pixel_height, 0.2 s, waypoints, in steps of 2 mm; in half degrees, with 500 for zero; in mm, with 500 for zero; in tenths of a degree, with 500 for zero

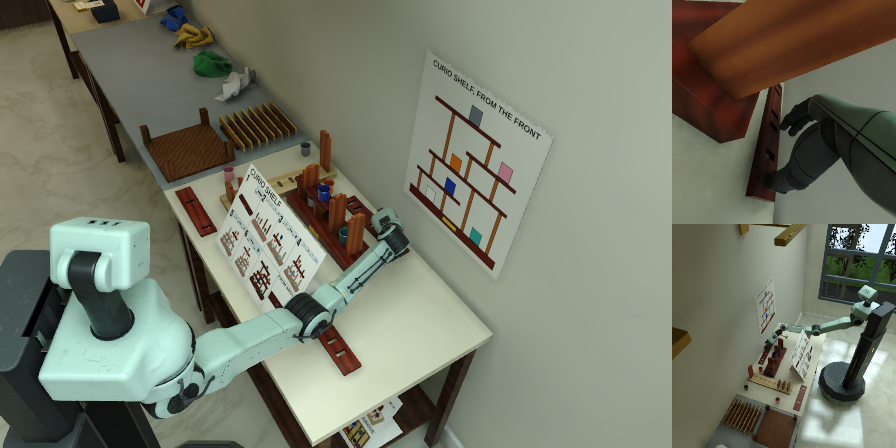R 224 1296 1215, 40 84 37, -40 -21 89, 80, tips 18 6 149, 31 106 150, 8 106 150, -13 48 80. Base. Camera 2111, 3 72 70, 100 -4 0

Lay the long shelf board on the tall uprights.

R391236405500500500499t502500500i500500500r500500500
